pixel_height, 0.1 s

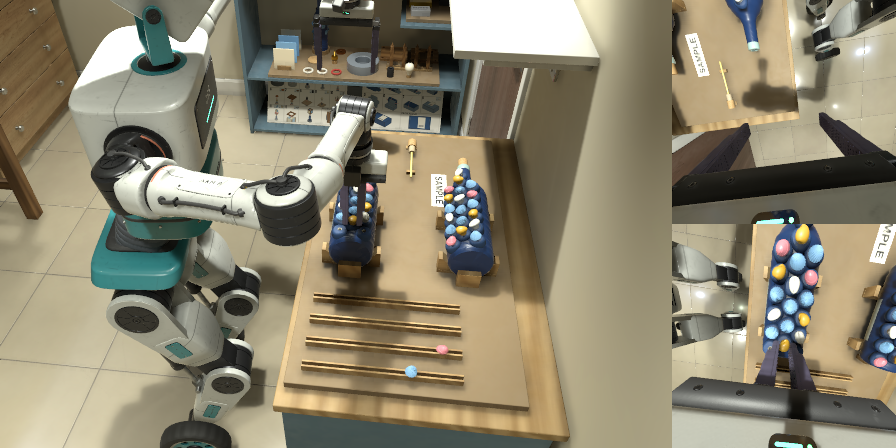R 34 831 883, 0 100 0, 99 0 -11, 18. L 26 735 1360, 0 100 0, -99 0 11, 128. Base. Camera 988, 0 69 72, 100 0 0

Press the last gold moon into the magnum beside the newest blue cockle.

R351217157500500500515 L345065253 B500500500
